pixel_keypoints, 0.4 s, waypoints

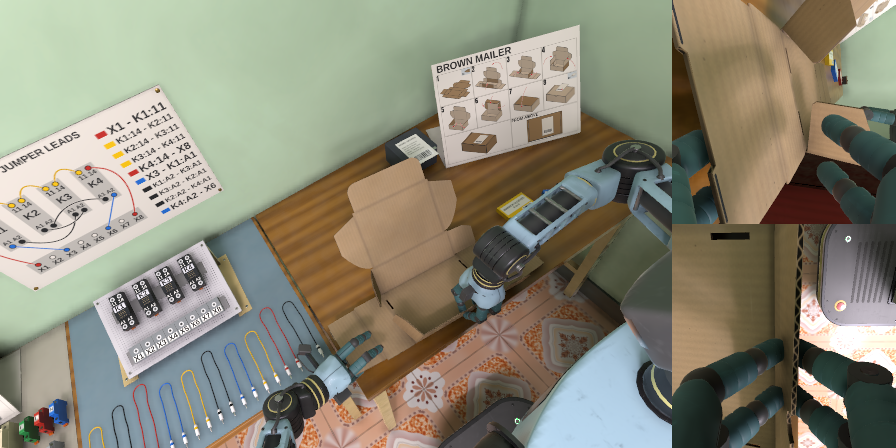R 293 180 825, 6 60 79, 49 67 -55, 0, tips 18 -5 131, 19 7 131, -19 7 131, -19 -6 130. L 66 272 824, 73 -36 58, 24 -66 -71, 48, tips 19 32 131, 19 -32 131, -19 -32 131, -19 32 131. Base. Camera 888, -18 -59 -79

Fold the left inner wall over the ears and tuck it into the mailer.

R646614510628630521636645521t500518491i500467477m500470480r500527483 L494717486542658472535676473t500500500i500500500m500500500r500500500 B500500500
